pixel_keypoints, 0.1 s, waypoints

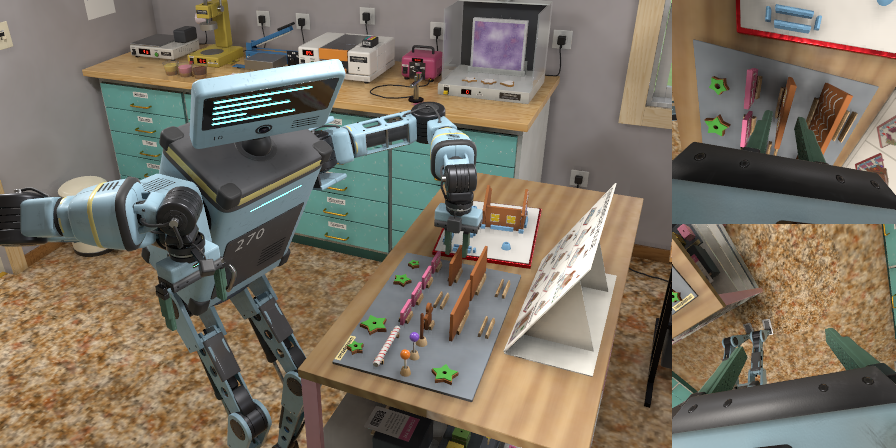R -264 160 1280, 4 87 49, -66 39 -64, 110. L 313 69 1748, 4 87 49, 91 17 -38, 32. Base. Camera 1012, -4 -87 -49

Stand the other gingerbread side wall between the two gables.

R352543500 L621482503628546503609540503 B500500500
